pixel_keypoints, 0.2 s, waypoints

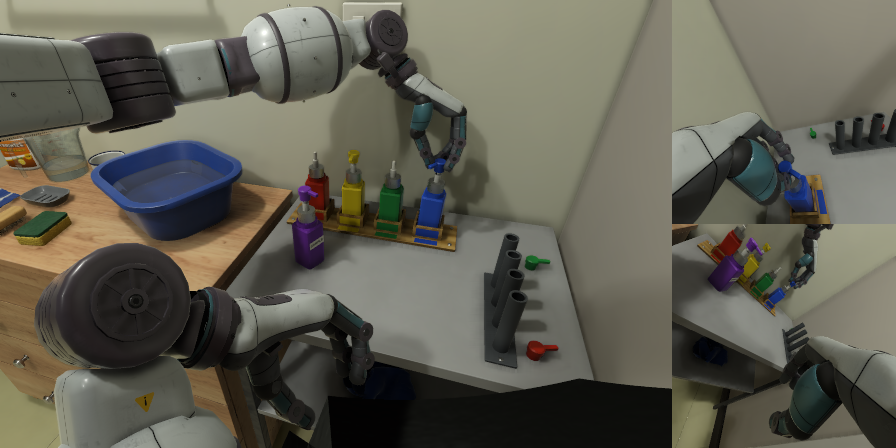R -12 186 428, 37 85 38, 68 -52 52, 50, tips 22 23 154, 30 93 155, 6 93 154. L 202 -128 759, 3 93 37, -100 3 1, 1, tips 20 -47 151, 37 -79 156, 6 -58 150. Base. Camera 1306, -2 -82 -57

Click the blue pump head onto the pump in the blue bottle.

R445622499466780498511707504t500500500i500500500m500500500 L604313503591406503605406501t505473488i492532486m500500500 B500500500
